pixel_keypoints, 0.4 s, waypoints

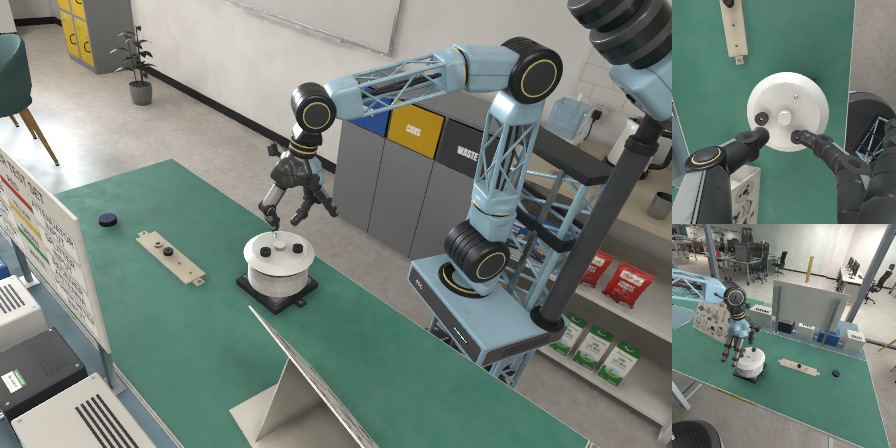R -117 -9 1070, -25 81 53, 72 -21 66, 38, tips 0 -32 175, 30 125 156, 0 29 178, -30 125 157. Base. Camera 826, 12 -81 -57

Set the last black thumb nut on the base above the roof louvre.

R419408530377458503398464518t500500500i500499500m500500500r500499500 B500500500
